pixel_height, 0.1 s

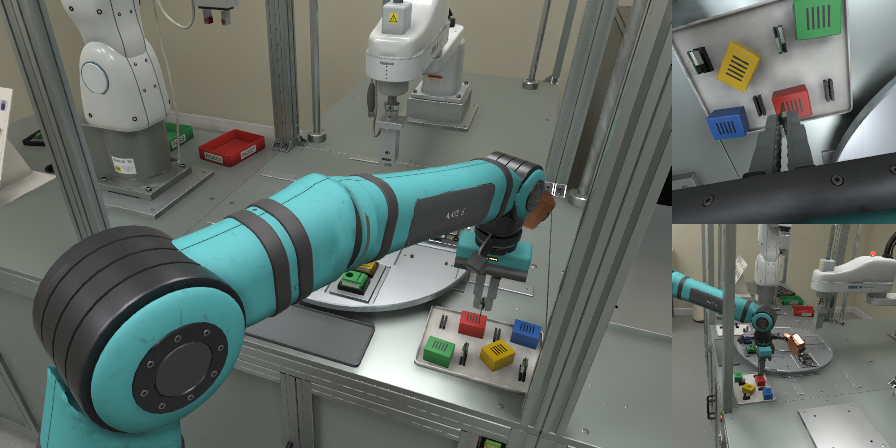R 250 568 643, 0 100 0, -93 0 36, 8. Base. Camera 647, 0 54 84, 100 0 0

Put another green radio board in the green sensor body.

R436281093500501500492 B500500500
